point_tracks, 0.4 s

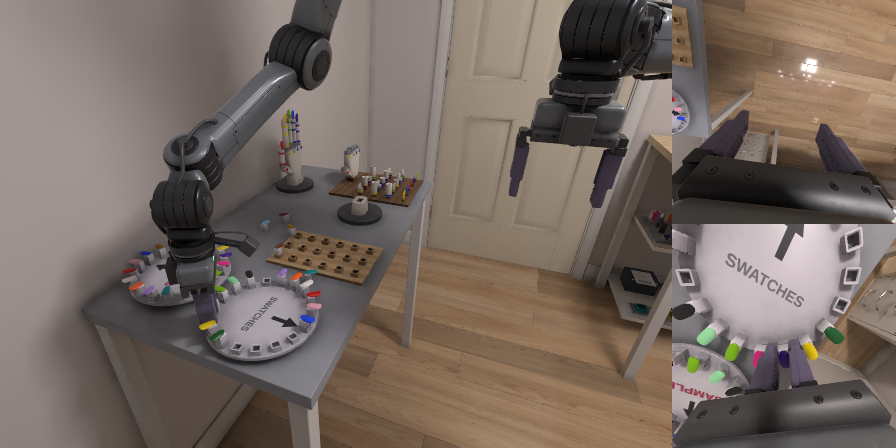R -222 154 645, 2 88 47, 24 45 -86, 19. L 312 -47 527, 2 88 47, 92 17 -36, 94. Base. Camera 477, -2 -88 -47
0: (194.4, 253.3, 0.588)
1: (208.4, 304.1, 0.662)
2: (207.2, 318.9, 0.628)
10: (578.0, 103.0, 0.471)
11: (600.4, 195.9, 0.507)
12: (510.0, 184.6, 0.548)
base: (0.000, 0.000, 0.000)

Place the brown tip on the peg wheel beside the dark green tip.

0: (192.8, 237.6, 0.580)
1: (207.1, 289.6, 0.657)
2: (206.1, 306.3, 0.617)
10: (578.2, 103.3, 0.471)
11: (600.6, 196.1, 0.507)
12: (510.2, 184.8, 0.548)
